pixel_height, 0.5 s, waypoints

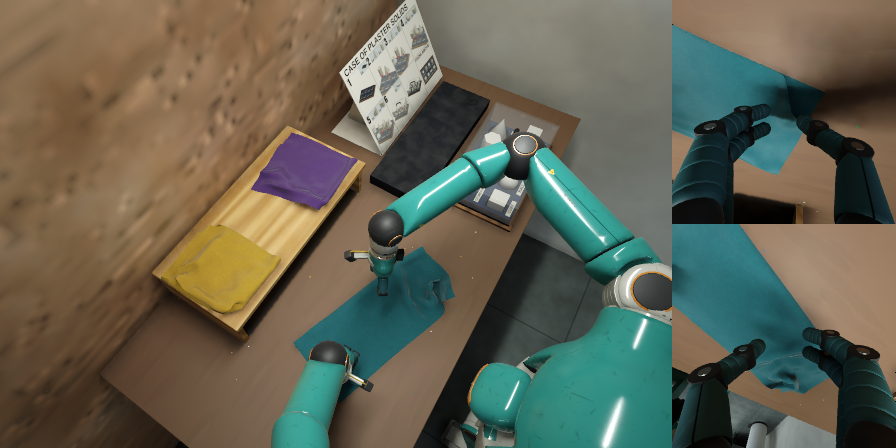R 69 1009 447, -1 100 -1, -5 1 100, 41, tips 0 -29 145, 12 28 146, -12 28 146. L -26 1066 235, 7 99 12, -52 14 -84, 28, tips 0 23 144, 12 -22 146, -12 -22 146. Base. Camera 1121, -3 86 51, 100 4 0

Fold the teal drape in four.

R378277112500500500501t500500500i500500500m500500500 L341375044526500483501t500501501i500499500m500499500 B500500500
